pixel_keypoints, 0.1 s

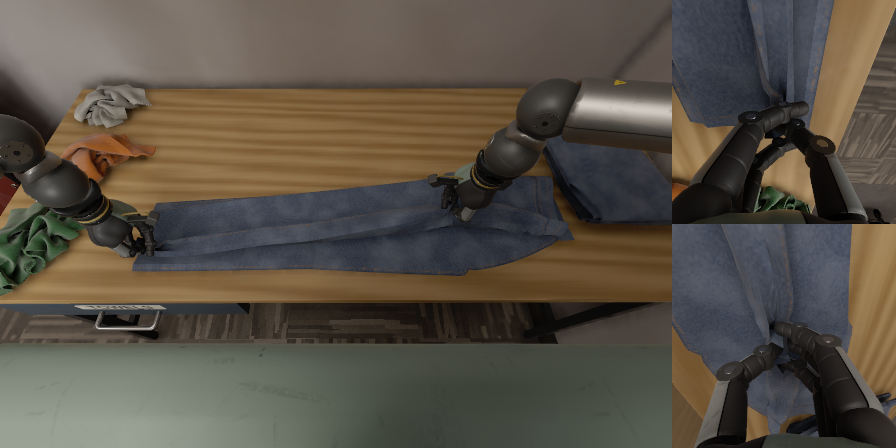R 275 -43 686, 1 30 95, 1 -95 30, 2, tips 0 -10 144, 23 -1 145, 0 9 147, -23 -1 144. L -431 51 664, 0 49 87, -1 87 -49, 0, tips 0 -6 142, 23 16 138, 0 -18 152, -23 15 138. Base. Head 0 60. Camera 1431, 0 -49 -87

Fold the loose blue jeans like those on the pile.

R643444485619476492618467488t500515492i500495497m500490496r500497498 L271492501t500479483i500500500m500536484r500499500 B500500500
